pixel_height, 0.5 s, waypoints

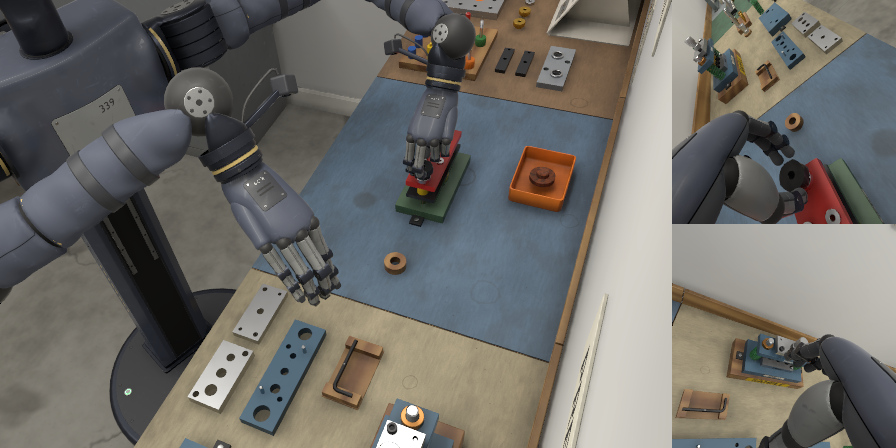R -107 602 487, 0 100 0, 68 0 -73, 96, tips 15 -12 123, 21 106 124, 4 106 125, -13 107 122, -28 104 102. L 78 789 840, 0 100 0, 42 0 91, 35, tips 18 -21 125, 24 -71 125, 6 -70 126, -10 -43 56, -22 -42 51. Camera 915, -7 74 66, 100 10 0

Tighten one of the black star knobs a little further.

R297257312 L430136147500465500510t499504500i500495500m500494500r500503507l500502505
